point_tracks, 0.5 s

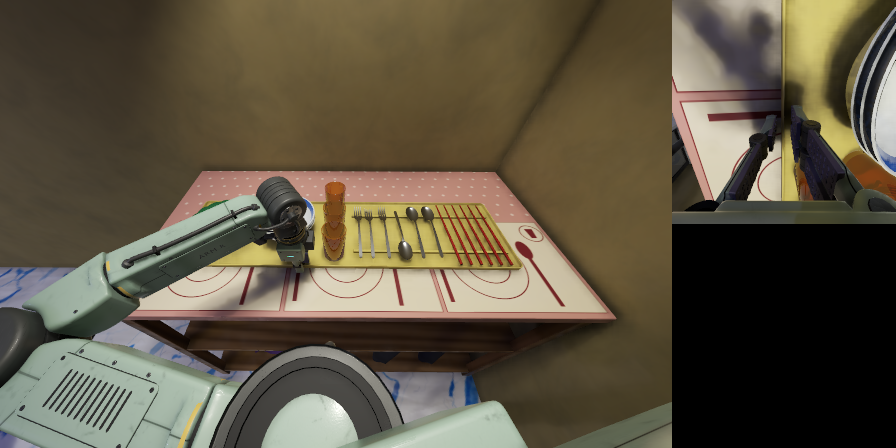R -95 103 594, 0 58 82, 1 -82 58, 17. Base. Head -14 47. Camera 532, 0 -68 -73
0: (291.9, 238.5, 0.496)
1: (298.3, 268.6, 0.583)
2: (299.8, 255.6, 0.605)
base: (0.000, 0.000, 0.000)
head: (-0.245, 0.821)

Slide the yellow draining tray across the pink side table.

0: (292.0, 239.2, 0.498)
1: (298.8, 266.0, 0.590)
2: (299.5, 259.1, 0.602)
head: (-0.246, 0.821)
